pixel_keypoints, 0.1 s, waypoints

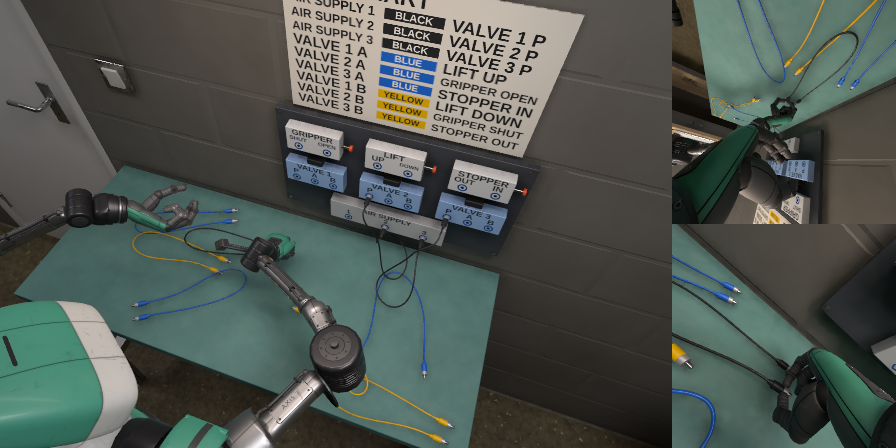R -164 102 1282, 0 60 80, 27 -77 58, 0, tips 18 35 106, 18 57 107, 6 43 66, -10 41 58, -21 40 53. L -345 -62 1088, 72 -58 38, -43 -81 -41, 29, tips 15 -25 124, 24 -69 126, 6 -69 125, -10 -40 66, -21 -39 60. Base. Camera 1104, -1 -59 -80

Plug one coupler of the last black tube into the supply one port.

R431492461436539463438534460t501507496i502492496m500501497r500500499l500501499 L306503501344443499358473502t500500500i500500500m500500500r500501499l500500500 B500500500
